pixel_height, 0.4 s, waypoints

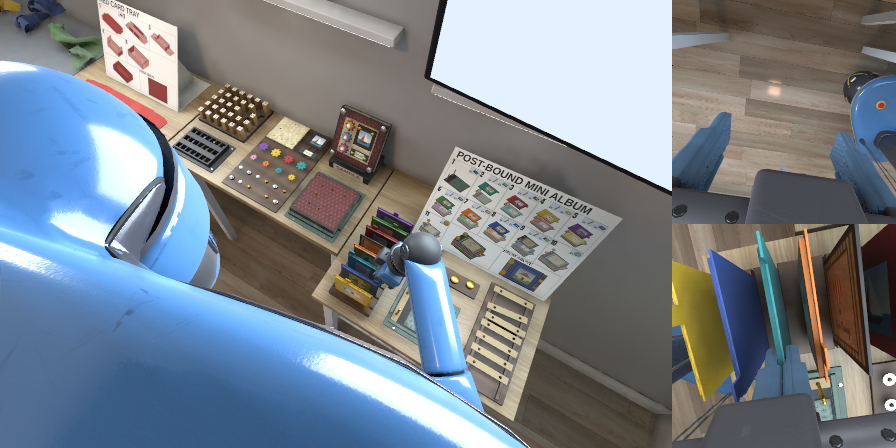R 114 795 283, -22 96 14, 52 0 85, 5. L -467 738 502, 0 100 0, 84 0 -54, 94. Base. Camera 938, 0 88 47, 100 0 0

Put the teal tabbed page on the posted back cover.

R381270160500500500495 L163189200 B500500500
